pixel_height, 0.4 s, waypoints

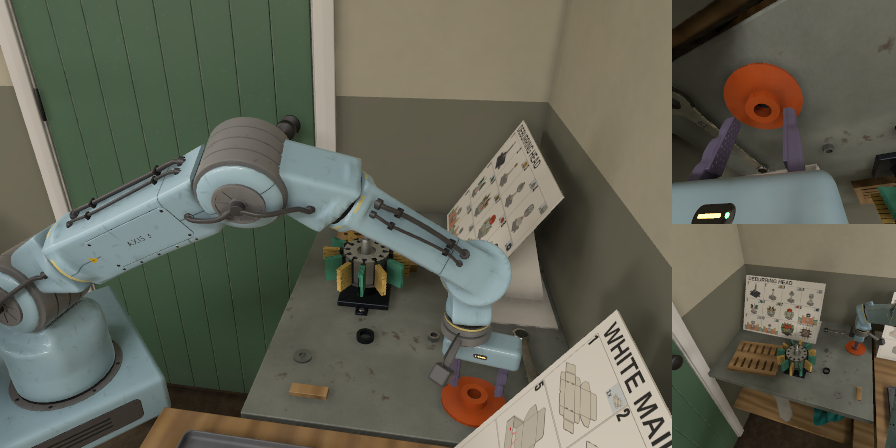R 178 565 554, 0 100 0, -94 0 34, 53. Camera 606, -1 47 88, 100 1 0

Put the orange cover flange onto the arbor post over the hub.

R459384028
